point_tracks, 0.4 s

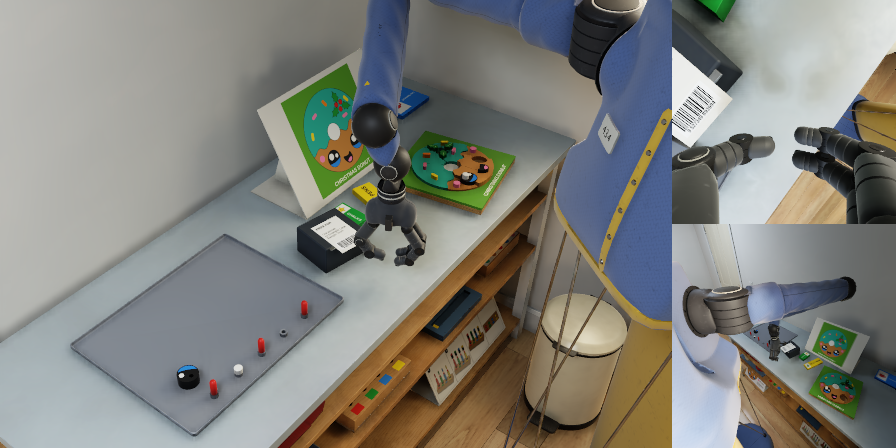R 122 78 1830, 3 77 64, 99 8 -14, 20, tips 0 -22 159, 15 21 160, -15 21 160. Camera 1276, 1 -78 -63
0: (389.9, 216.3, 1.754)
1: (380.1, 256.8, 1.833)
2: (397.9, 258.4, 1.828)
3: (0.000, -0.022, 0.159)
4: (0.015, 0.021, 0.160)
5: (-0.015, 0.021, 0.160)

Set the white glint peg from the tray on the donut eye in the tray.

0: (351.4, 243.2, 1.683)
1: (343.6, 284.6, 1.762)
2: (361.9, 286.2, 1.756)
3: (0.000, -0.022, 0.158)
